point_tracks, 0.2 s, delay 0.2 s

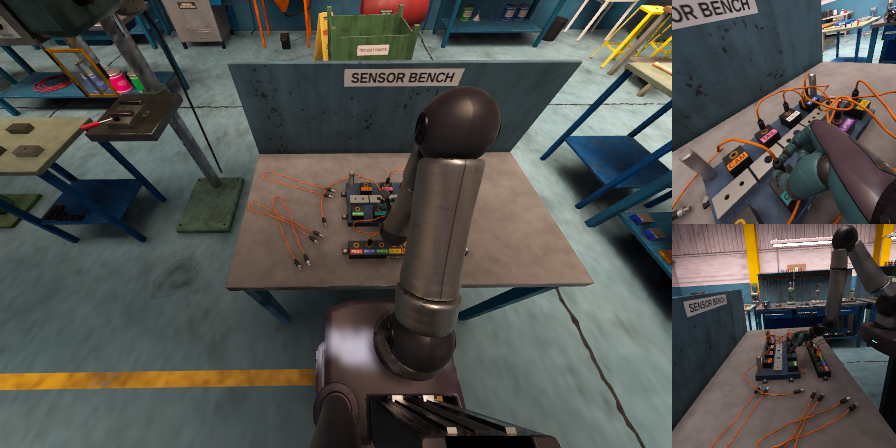R 174 -77 833, -39 -19 90, 86 -42 28, 3, tips 15 35 124, 16 60 125, 6 44 64, -10 42 56, -22 41 52. Base. Head 0 57. Camera 763, 0 -54 -84
0: (403.2, 206.1, 0.725)
1: (379.4, 203.4, 0.830)
2: (384.3, 201.0, 0.837)
3: (0.015, 0.035, 0.124)
4: (0.016, 0.060, 0.125)
5: (0.006, 0.044, 0.064)
6: (-0.010, 0.042, 0.056)
7: (-0.022, 0.041, 0.052)
base: (0.000, 0.000, 0.000)
head: (0.000, 1.000)

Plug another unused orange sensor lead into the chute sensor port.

0: (402.7, 208.5, 0.732)
1: (379.2, 204.6, 0.836)
2: (383.5, 202.4, 0.842)
3: (0.016, 0.041, 0.122)
4: (0.017, 0.054, 0.124)
5: (0.006, 0.044, 0.063)
6: (-0.010, 0.042, 0.057)
